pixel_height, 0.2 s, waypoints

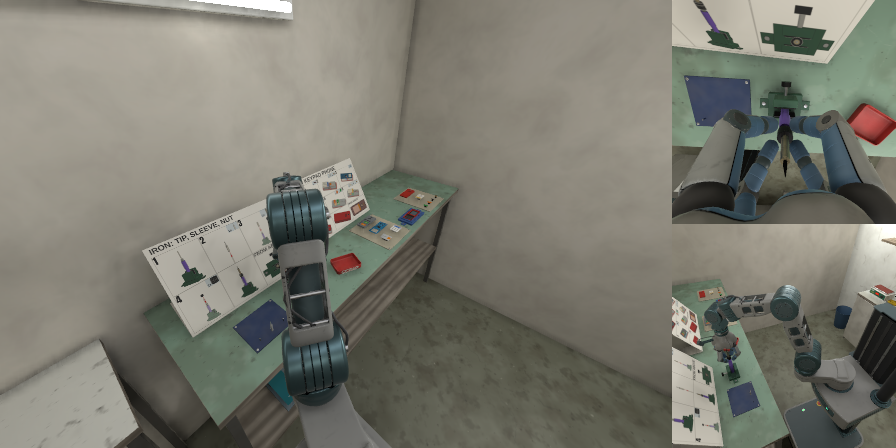R -135 583 636, 0 100 0, 99 0 14, 28, tips 0 -24 157, 24 0 158, 0 23 157, -24 0 158. Base. Camera 734, 0 56 83, 100 0 0

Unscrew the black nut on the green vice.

R295262151500555499499t500501500i500500500m500500500r500500500 B500500500
